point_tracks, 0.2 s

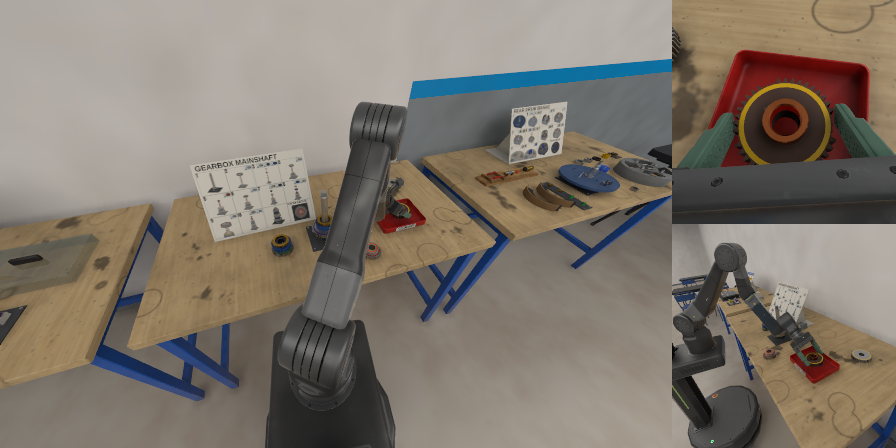R 276 -66 971, 63 19 75, 54 59 -60, 93. Camera 688, 0 -71 -70
0: (386.0, 200.4, 0.881)
1: (389.7, 200.8, 1.005)
2: (408.2, 215.3, 0.937)

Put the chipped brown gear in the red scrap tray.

0: (385.1, 203.6, 0.892)
1: (389.7, 204.1, 1.013)
2: (406.3, 217.3, 0.951)
